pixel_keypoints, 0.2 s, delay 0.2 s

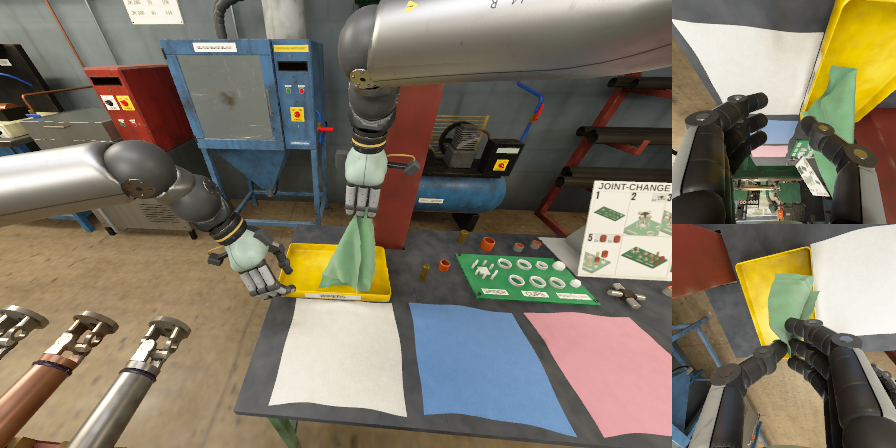R 57 -37 504, 0 69 72, -17 71 -68, 0, tips 0 -5 142, 23 10 147, 0 11 146, -23 10 147. L -114 119 489, 48 69 54, 7 -65 76, 33, tips 0 26 145, 23 -25 146, 0 -25 146, -23 -25 147. Base. Head 6 37. Camera 561, 0 -79 -61

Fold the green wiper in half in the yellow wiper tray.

R540362400533439428532448428t500505498i500500500m500492497r500500500 L409512602456542564450572558t500500500i500500500m500501500r500499500 B500500500
